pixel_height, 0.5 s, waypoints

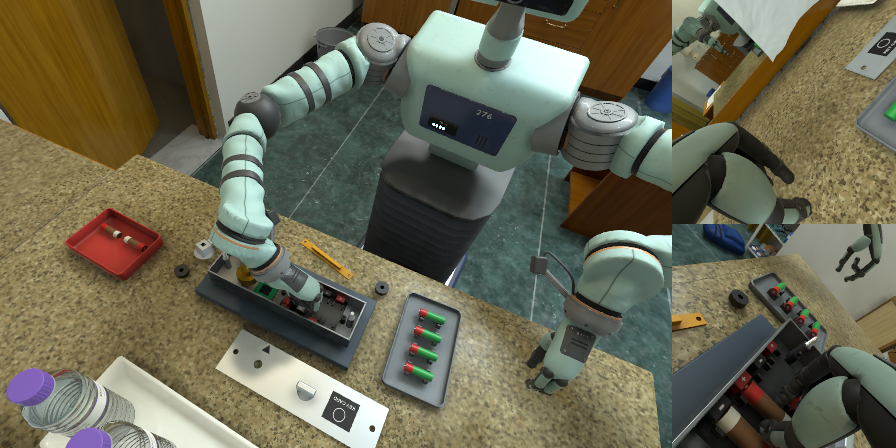R -12 601 282, 0 100 0, 91 0 -42, 6, tips 13 26 104, 13 53 106, 5 36 63. L 339 535 152, 0 100 -1, 43 1 90, 9, tips 13 -24 105, 13 -55 105, 5 -37 63. Base. Camera 646, 6 79 61, 100 -8 0

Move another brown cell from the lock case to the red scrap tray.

R302303045500500500494t503524490i504475489m500500498 L531372111500500500501t500501500i500500500m500500500 B500500500
